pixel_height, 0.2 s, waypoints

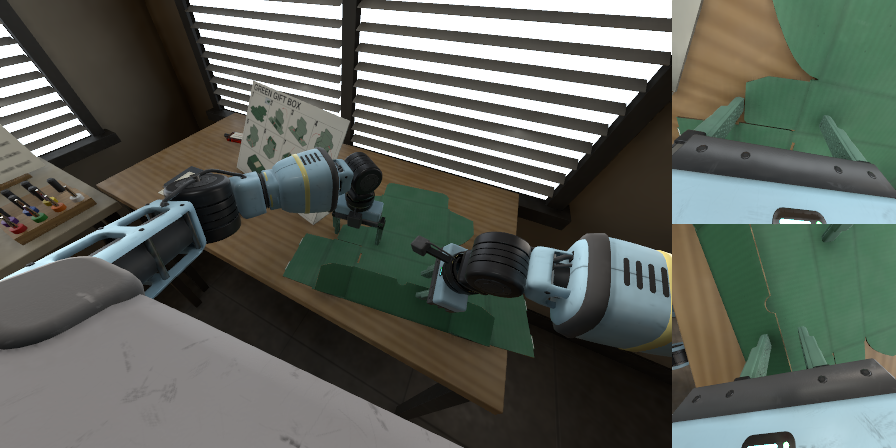R 195 482 255, -15 93 34, 36 -27 89, 40. L 60 523 431, 2 100 0, 94 -2 -35, 107. Base. Head 22 48. Camera 537, 0 74 67, 100 0 0

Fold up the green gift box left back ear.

R424284051500500500501 L356235006500500503497 B500500500
